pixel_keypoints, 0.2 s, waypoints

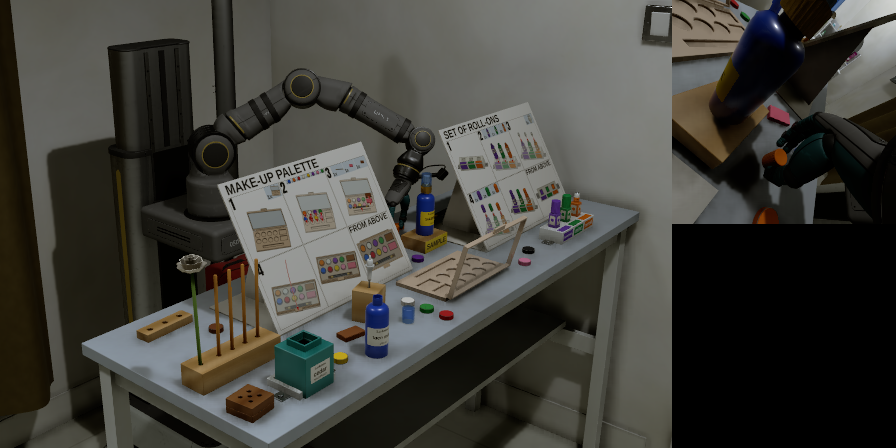R 143 7 2061, -1 94 35, -66 26 -71, 30, tips 13 18 104, 18 60 105, 4 61 105. Base. Camera 739, 0 -94 -34

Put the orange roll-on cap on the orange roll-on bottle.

R559433500563500499553507502t500501500i500499500m500498500
